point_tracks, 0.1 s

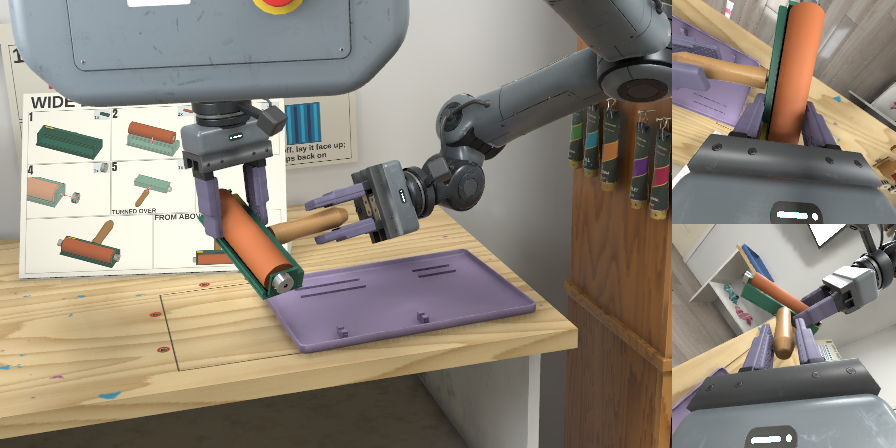R -16 -5 1311, -82 25 -51, -30 -96 1, 33. L -121 -4 1276, 9 95 31, -82 25 -52, 52. Base. Camera 1444, -4 -94 -33
0: (398.7, 196.4, 1.372)
1: (328.3, 239.6, 1.311)
2: (315.7, 199.1, 1.312)
10: (223.1, 122.3, 1.239)
11: (209.1, 226.7, 1.258)
12: (260.5, 212.1, 1.295)
base: (0.000, 0.000, 0.000)

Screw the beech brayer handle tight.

0: (398.2, 195.5, 1.373)
1: (322.7, 240.8, 1.324)
2: (321.2, 197.2, 1.299)
10: (218.2, 122.3, 1.249)
11: (223.1, 223.2, 1.269)
12: (246.3, 216.6, 1.286)
